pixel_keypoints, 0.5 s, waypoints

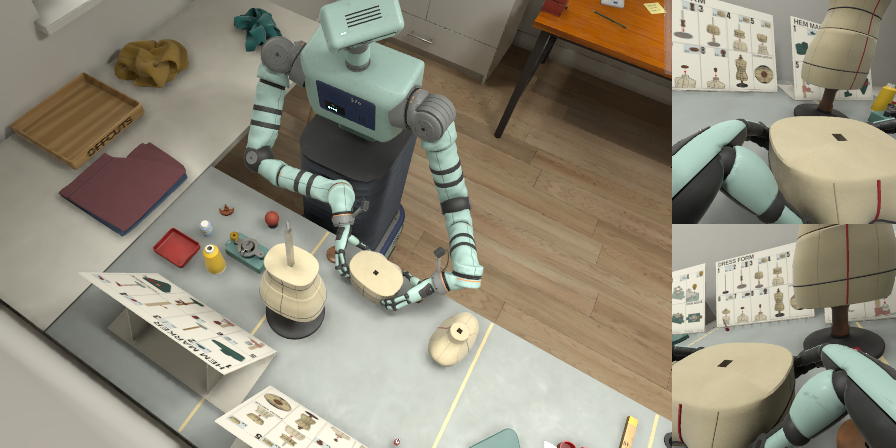R 65 111 1363, 61 76 22, -64 64 -43, 81, tips 12 -9 103, 17 90 104, 4 88 104. L 159 174 1330, -68 -9 72, 56 -69 45, 81, tips 12 11 102, 17 -96 100, 4 -93 101. Base. Camera 1263, 3 -53 -85

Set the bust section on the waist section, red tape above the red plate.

R496509500530543496514571504t505522503i500479503m500487501 L592605501t503500500i500502501m500498500 B500500500
